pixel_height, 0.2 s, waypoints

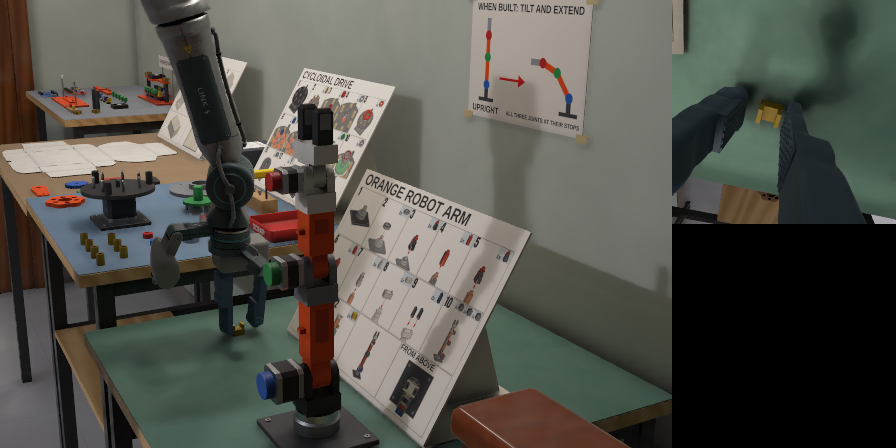R -173 546 1318, -4 100 8, -89 0 -46, 33. Base. Camera 567, 0 27 96, 100 0 0

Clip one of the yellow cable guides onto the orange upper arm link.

R230327015500500500500 B500500500
